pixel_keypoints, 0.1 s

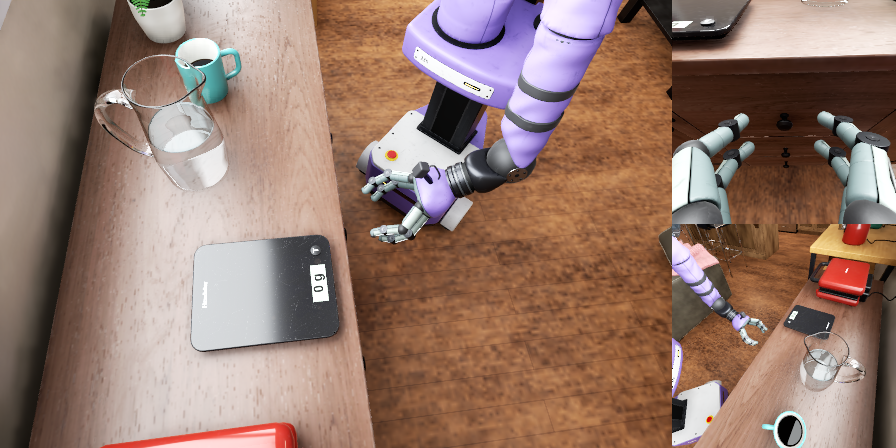R 79 -21 767, -84 34 43, -13 -89 44, 77, tips 19 -47 147, 18 46 147, -18 44 147, -18 -45 147. Camera 1401, 4 -45 -89

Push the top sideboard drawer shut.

R615439486561520478549433495t500483500i500517499m500519500r500481500
